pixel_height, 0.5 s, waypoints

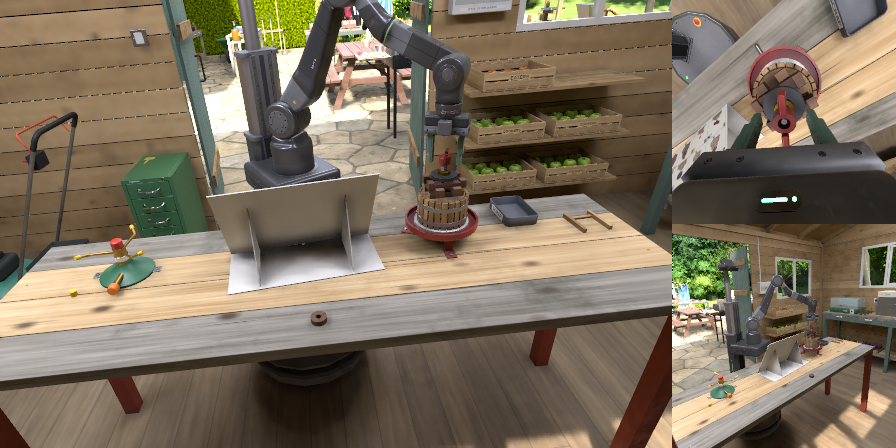R 267 413 1043, 0 100 0, 91 0 -41, 63. Base. Camera 663, -3 50 87, 100 7 0

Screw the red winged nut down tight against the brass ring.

R444156253500500500514 B500500500
